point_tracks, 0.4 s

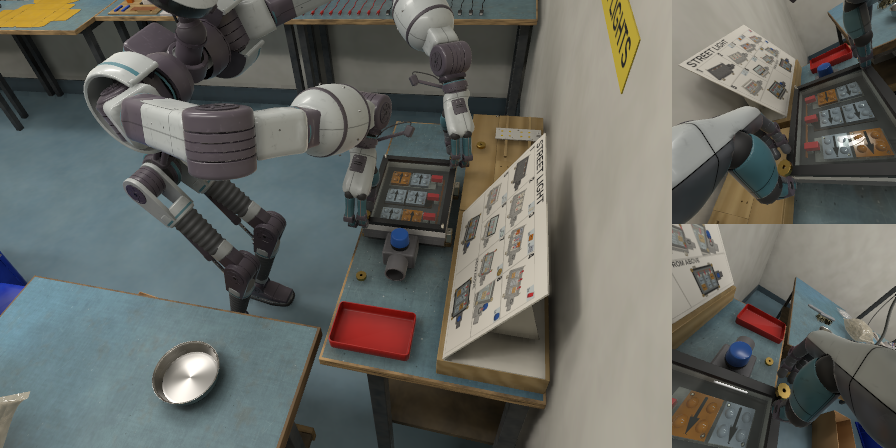R 73 -28 1214, 11 69 71, -43 68 -59, 39, tips 21 29 153, 33 87 154, 9 88 154. L 322 -187 1324, 12 69 71, -18 -69 70, 39, tips 21 -28 153, 34 -87 154, 9 -88 154. Base. Camera 1769, -12 -69 -71
0: (360.3, 175.3, 1.128)
1: (368.6, 204.0, 1.231)
2: (359.3, 219.7, 1.196)
3: (0.021, 0.029, 0.153)
4: (0.033, 0.087, 0.154)
5: (0.009, 0.088, 0.154)
10: (455.5, 117.2, 1.238)
11: (449.4, 148.1, 1.344)
12: (457.1, 160.9, 1.303)
13: (0.021, -0.028, 0.153)
14: (0.034, -0.087, 0.154)
15: (0.009, -0.088, 0.154)
base: (0.000, 0.000, 0.000)

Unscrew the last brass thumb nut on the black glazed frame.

0: (361.0, 174.9, 1.127)
1: (373.2, 208.4, 1.217)
2: (355.9, 214.8, 1.208)
3: (0.021, 0.037, 0.152)
4: (0.033, 0.084, 0.154)
5: (0.009, 0.084, 0.154)
10: (456.1, 117.3, 1.241)
11: (455.3, 149.3, 1.341)
12: (451.9, 159.8, 1.312)
13: (0.022, -0.037, 0.152)
14: (0.033, -0.083, 0.154)
15: (0.009, -0.083, 0.153)
